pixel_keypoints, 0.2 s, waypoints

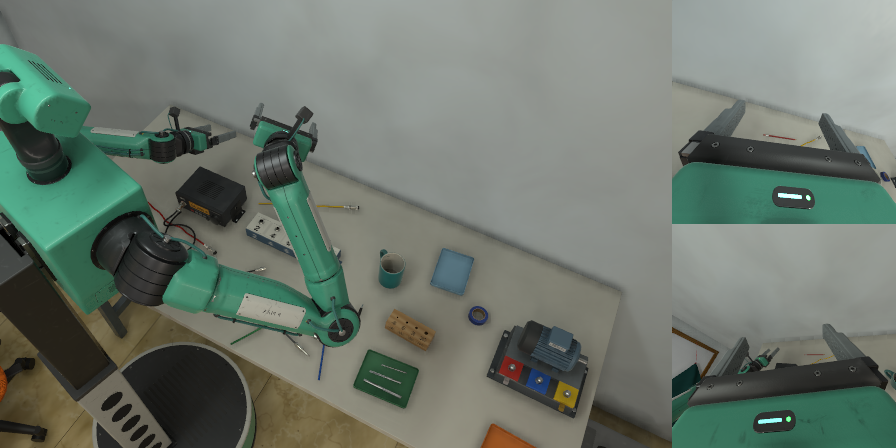R -107 -228 1242, 1 -58 81, 92 31 22, 110. L -363 -288 1780, 64 -34 69, 77 26 -59, 110. Base. Camera 2388, 2 -59 -81

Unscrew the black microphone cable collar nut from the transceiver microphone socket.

R446381500422327500478358500 L347400509389401528357387513
